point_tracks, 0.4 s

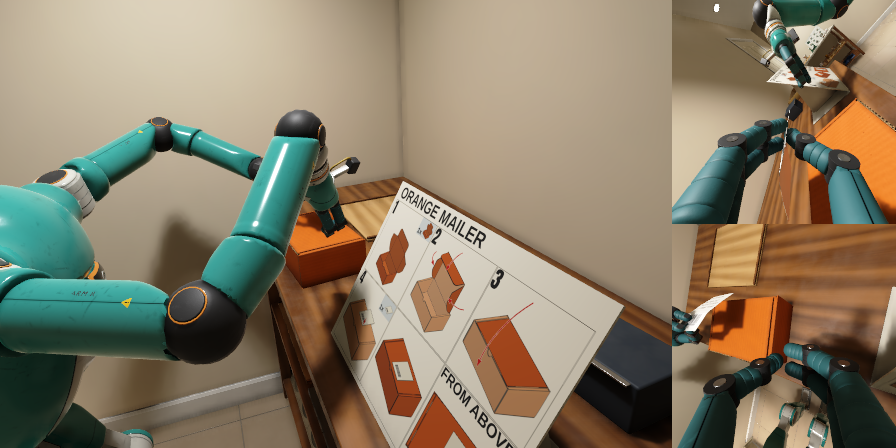R -16 -4 845, 16 54 83, 52 67 -54, 0, tips 0 -9 143, 12 8 145, -12 8 145. L -72 -86 1036, 56 26 -79, -36 93 5, 0, tips 0 9 145, 12 -4 147, -12 -6 146. Base. Camera 1333, -8 -93 -37
0: (314.5, 182.0, 0.746)
1: (324.1, 217.5, 0.850)
2: (329.5, 224.6, 0.839)
3: (0.000, -0.009, 0.143)
4: (0.012, 0.008, 0.145)
5: (-0.012, 0.008, 0.145)
10: (280.3, 177.2, 1.130)
11: (302.7, 190.3, 1.036)
12: (305.7, 182.2, 1.035)
13: (0.000, 0.009, 0.145)
14: (0.012, -0.004, 0.147)
15: (-0.012, -0.006, 0.146)
base: (0.000, 0.000, 0.000)

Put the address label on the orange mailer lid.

0: (334.1, 178.7, 0.823)
1: (334.0, 208.1, 0.933)
2: (337.8, 218.4, 0.919)
3: (0.000, -0.012, 0.145)
4: (0.012, 0.011, 0.146)
5: (-0.012, 0.012, 0.146)
10: (281.7, 185.1, 1.121)
11: (301.4, 199.1, 1.023)
12: (304.7, 191.1, 1.022)
13: (0.000, 0.004, 0.143)
14: (0.012, 0.001, 0.145)
15: (-0.012, -0.003, 0.145)
